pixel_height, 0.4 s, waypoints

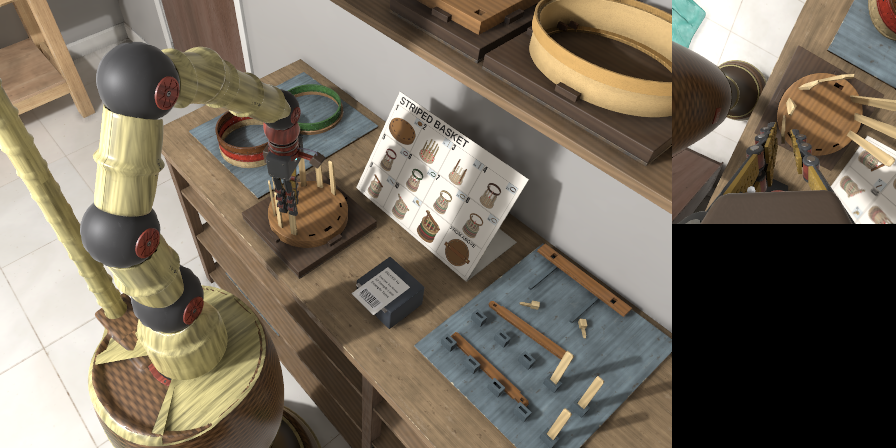R -140 1045 944, 0 100 -2, 35 2 93, 22. Base. Camera 1223, -2 77 64, 100 3 0

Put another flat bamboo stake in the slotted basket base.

R299196218500502500500
